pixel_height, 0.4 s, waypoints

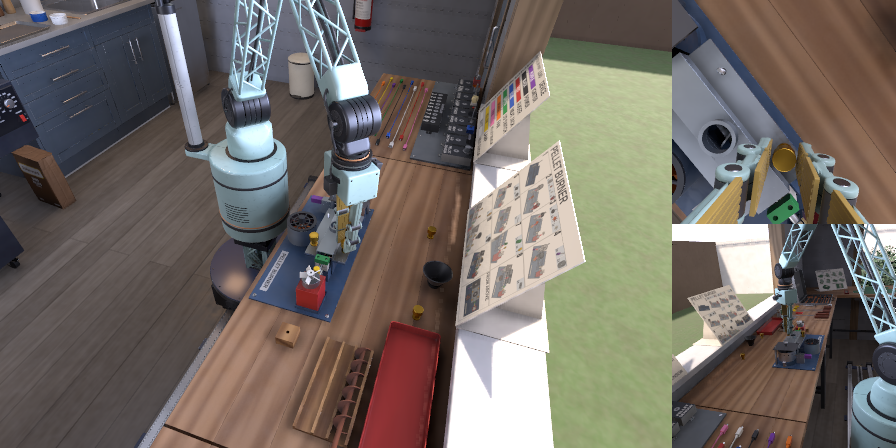R 51 712 743, 0 100 0, 45 0 -89, 30. Base. Camera 823, 2 66 75, 100 -3 0

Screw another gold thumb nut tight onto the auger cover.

R348235112500500500500 B500500500
